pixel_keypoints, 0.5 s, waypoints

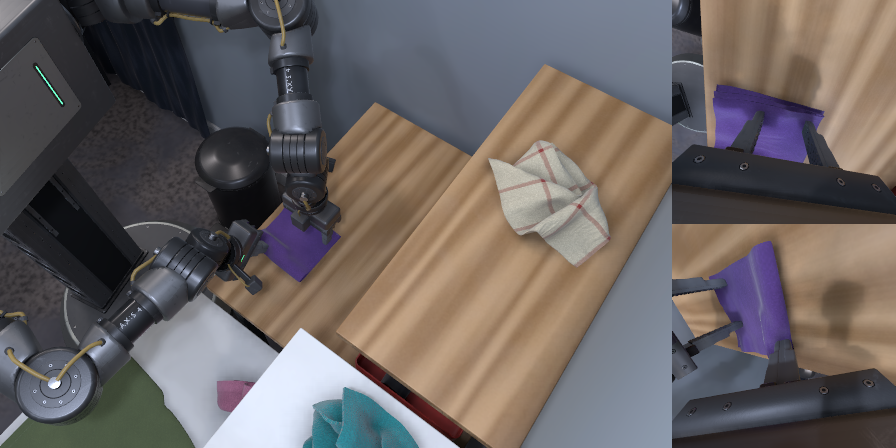R -155 48 1138, 37 -3 93, -48 85 22, 0. L -45 13 1155, 3 47 88, 79 53 -30, 54. Base. Camera 1842, -3 -47 -88

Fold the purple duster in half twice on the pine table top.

R393540501428526501422541502 L471456486489513488463487486 B500500500
